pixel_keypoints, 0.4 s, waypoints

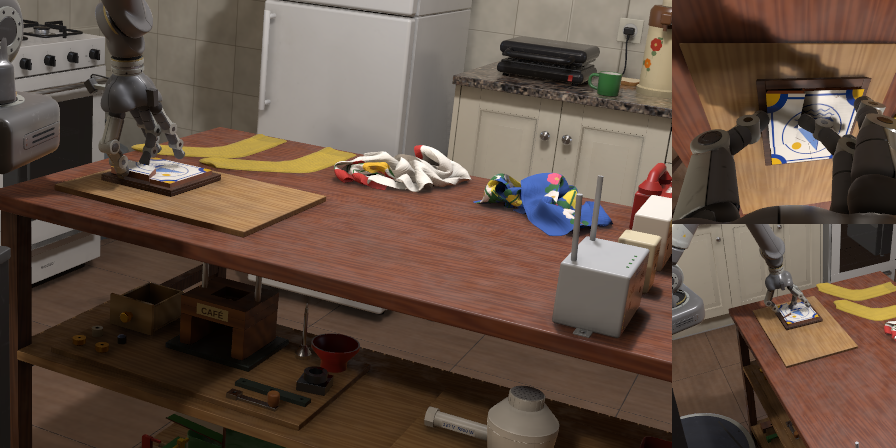R -388 -120 1996, -1 92 39, 52 -33 79, 39, tips 0 -32 176, 30 99 175, 0 30 177, -30 99 175. Camera 560, 8 -95 -30

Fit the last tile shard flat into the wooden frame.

R295315500287413498309398501t500495500i500501499m500504501r500501499
